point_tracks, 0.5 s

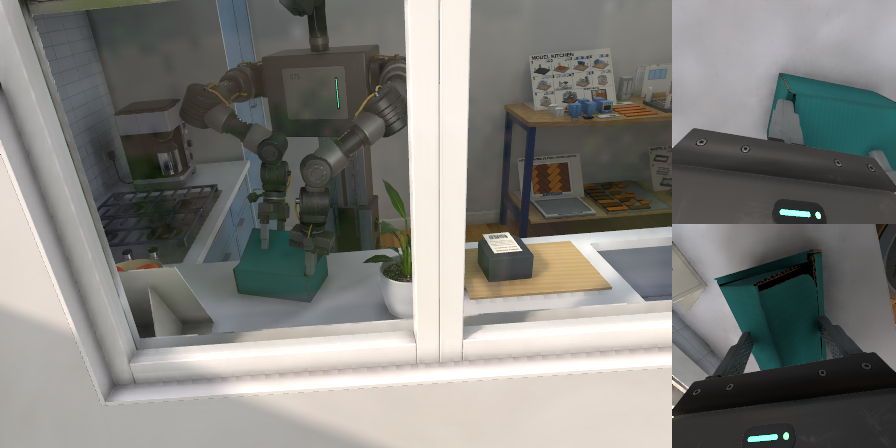R -187 57 1454, -4 100 7, 34 -6 94, 88. L -70 124 1338, -7 87 48, -94 -22 25, 0. Base. Camera 779, -9 -90 -43
0: (272.9, 201.8, 1.445)
1: (263.1, 244.2, 1.403)
2: (279.8, 240.8, 1.505)
10: (311.7, 230.3, 1.280)
11: (305.9, 267.6, 1.341)
12: (312.8, 269.4, 1.336)
base: (0.000, 0.000, 0.000)

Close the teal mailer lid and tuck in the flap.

0: (272.6, 209.9, 1.448)
1: (265.7, 253.8, 1.424)
2: (281.5, 245.3, 1.520)
10: (321.2, 211.8, 1.263)
11: (308.1, 249.0, 1.328)
12: (328.5, 253.6, 1.315)
